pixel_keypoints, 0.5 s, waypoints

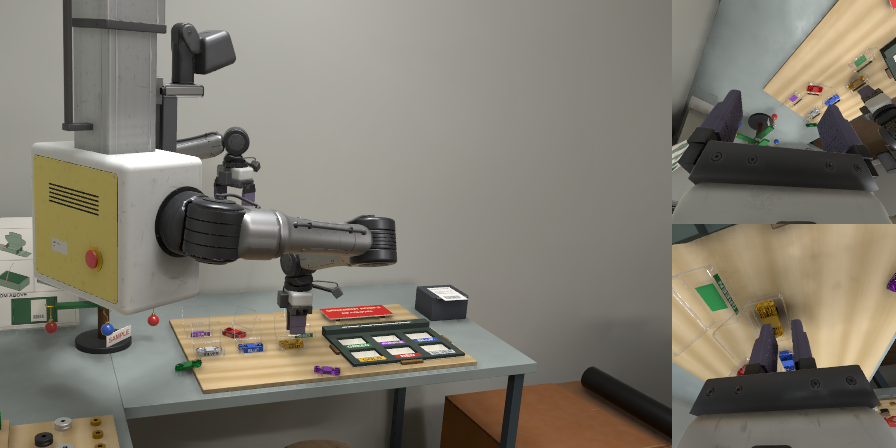R -101 259 1864, -6 97 22, 32 23 -92, 21. L -283 -58 2055, -7 97 22, 79 18 -59, 94. Base. Camera 1493, 7 -97 -22

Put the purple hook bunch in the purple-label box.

R493612435489678442489691429 L399405499412474499384463499 B500500500
